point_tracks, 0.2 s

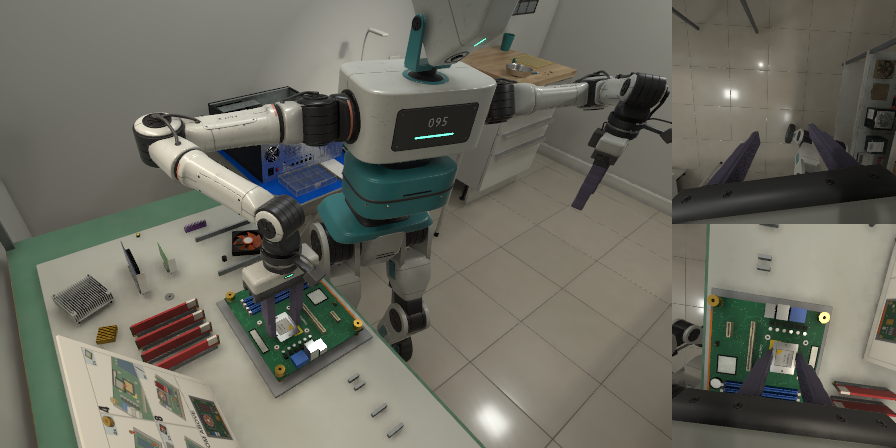R -104 196 780, -6 79 61, -80 32 -51, 43. L 604 -69 959, -7 78 62, -67 43 -61, 90. Base. Camera 703, 7 -78 -63
0: (281.0, 279.4, 0.707)
1: (295.8, 315.2, 0.796)
2: (268.0, 329.7, 0.764)
10: (608.4, 150.5, 0.884)
11: (577.1, 203.7, 0.926)
12: (589.9, 186.3, 0.992)
base: (0.000, 0.000, 0.000)

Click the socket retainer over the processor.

0: (280.7, 285.6, 0.717)
1: (293.4, 320.9, 0.804)
2: (270.5, 333.1, 0.777)
10: (608.7, 151.0, 0.882)
11: (577.3, 204.2, 0.924)
12: (590.1, 186.6, 0.990)
